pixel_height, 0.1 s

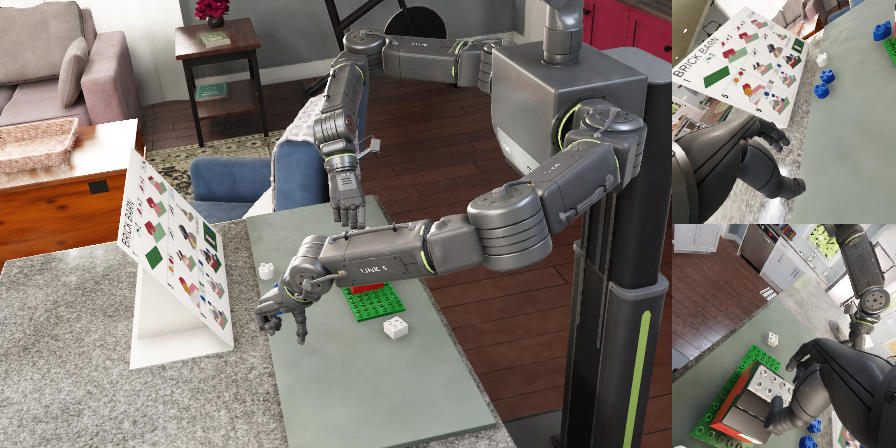R -24 717 1220, 0 100 0, 16 0 -99, 23, tips 13 15 91, 14 64 91, 5 36 59, -8 34 51, -18 34 47. L -154 762 969, 0 100 0, 81 0 -59, 45, tips 13 -11 105, 20 -68 105, 5 -68 105, -9 -34 55, -18 -33 50. Base. Camera 853, -5 50 87, 100 9 0

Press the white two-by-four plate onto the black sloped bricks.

R357228137500500500497t500503500i500497500m500500503r500499504l501499504 L286332092500500500501t500500500i500499500m500500500r500500500l501500500 B500500500
